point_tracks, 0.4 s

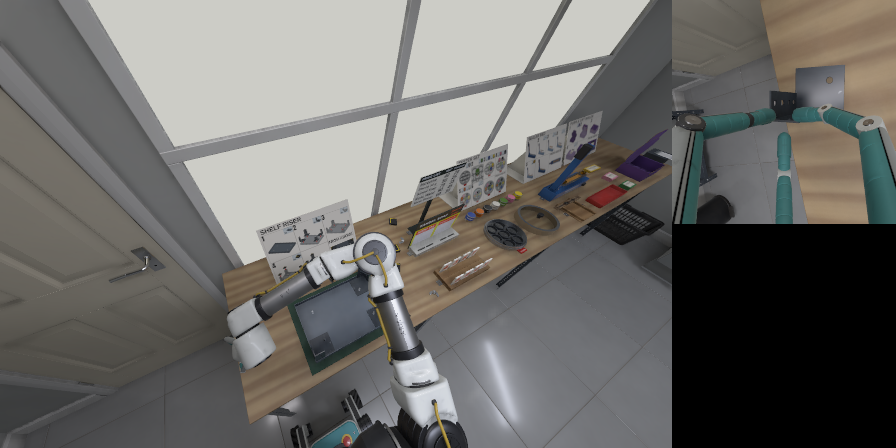R -319 422 759, -44 45 78, 83 54 16, 21, tips 0 -17 199, 15 8 200, -15 9 199. Base. Camera 958, 0 -66 -75
0: (245.4, 346.8, 0.666)
1: (235.3, 344.8, 0.755)
2: (246.2, 350.3, 0.762)
3: (0.000, -0.017, 0.199)
4: (0.015, 0.008, 0.200)
5: (-0.015, 0.009, 0.199)
base: (0.000, 0.000, 0.000)

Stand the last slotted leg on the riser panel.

0: (248.6, 349.3, 0.690)
1: (238.4, 347.0, 0.780)
2: (248.9, 352.3, 0.786)
3: (0.000, -0.018, 0.199)
4: (0.015, 0.009, 0.200)
